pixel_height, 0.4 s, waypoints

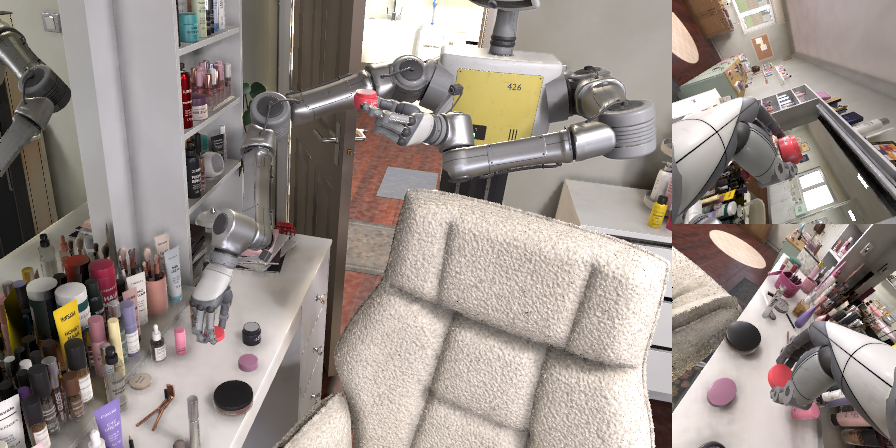R -220 818 1048, 0 100 0, -39 0 -92, 37, tips 14 23 134, 26 75 135, 7 78 136, -11 46 60. L 79 298 1096, -94 -34 6, 8 -6 99, 24, tips 14 -23 134, 16 -78 135, 7 -49 68, -11 -47 60. Camera 921, 3 45 89, 100 -6 0

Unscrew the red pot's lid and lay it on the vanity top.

R216356030500502501485t502527493i498488497m499485495r500499501 L367102624500500500485t503458483i507543482m500501501r500500500
